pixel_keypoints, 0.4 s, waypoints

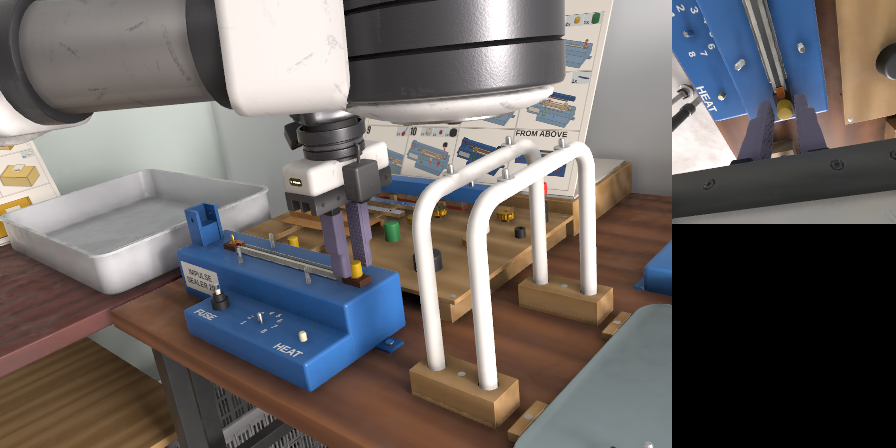R 17 39 679, 15 93 33, 72 -34 61, 22. Base. Camera 328, -15 -93 -33

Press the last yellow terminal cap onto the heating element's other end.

R494372497495544494527521500 B500500500
